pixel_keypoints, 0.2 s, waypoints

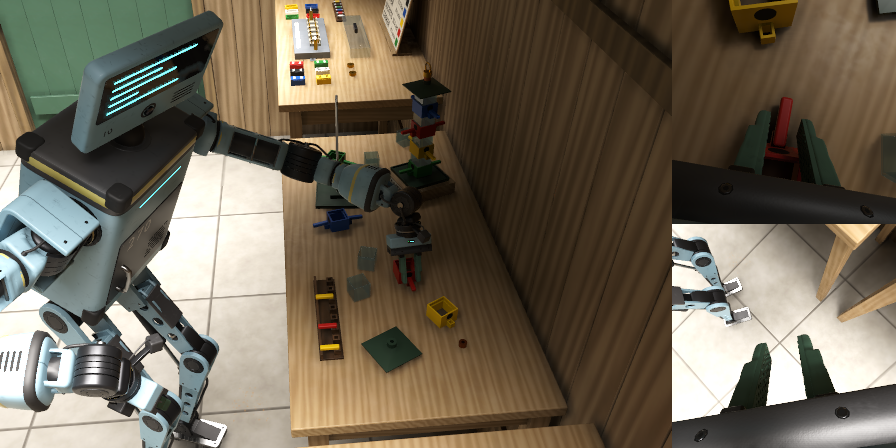R -336 329 1203, 21 46 86, 89 28 -36, 27. L 201 143 1723, 9 97 24, -98 12 -14, 27. Base. Camera 1968, -1 -79 -61

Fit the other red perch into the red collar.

R289737500 L570499494563566494580562495
